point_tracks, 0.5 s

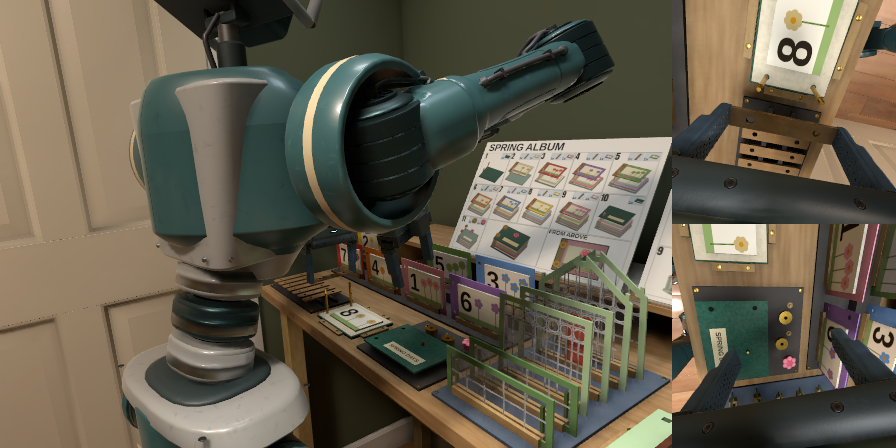R 149 82 833, 25 89 37, 66 -44 61, 94. L -10 117 1038, 8 98 21, -86 17 -48, 104. Base. Camera 409, -7 -98 -20
0: (399.9, 209.3, 0.789)
1: (395.4, 281.3, 0.798)
2: (428.0, 251.7, 0.867)
10: (327.0, 223.1, 1.013)
11: (307.9, 278.0, 1.009)
12: (352.9, 266.4, 1.068)
base: (0.000, 0.000, 0.000)

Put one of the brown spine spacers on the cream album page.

0: (400.0, 209.3, 0.788)
1: (395.4, 281.3, 0.798)
2: (428.1, 251.7, 0.867)
10: (332.1, 229.3, 0.993)
11: (315.5, 284.6, 0.991)
12: (355.7, 273.7, 1.044)
